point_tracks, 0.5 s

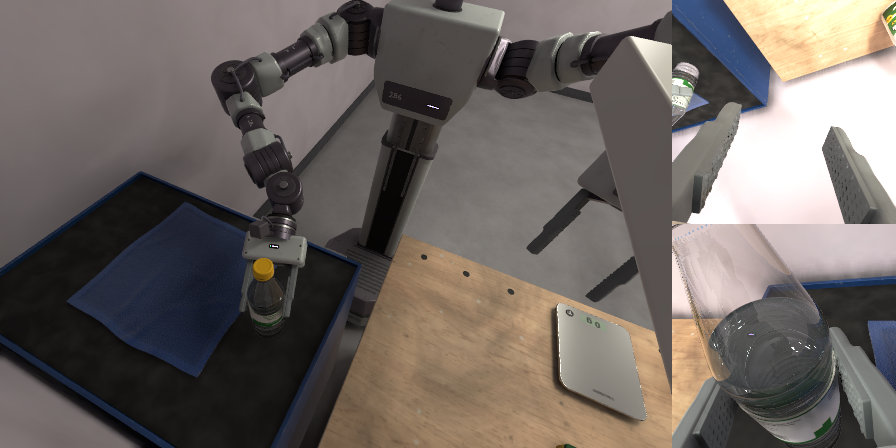R -125 154 536, -11 94 -32, -99 -12 -1, 64. L 270 56 362, -49 77 41, 45 63 -63, 66. Camera 613, 9 -65 -76
0: (275.6, 245.0, 0.574)
1: (287.4, 313.4, 0.536)
2: (240.2, 307.8, 0.535)
10: (654.4, 187.3, 0.313)
11: (598.0, 297.9, 0.335)
12: (530.6, 245.4, 0.389)

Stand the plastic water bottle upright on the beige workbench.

0: (274.8, 244.6, 0.575)
1: (282.2, 312.5, 0.537)
2: (243.7, 308.0, 0.536)
10: (651.1, 186.9, 0.314)
11: (586.6, 294.0, 0.325)
12: (537.3, 249.5, 0.400)
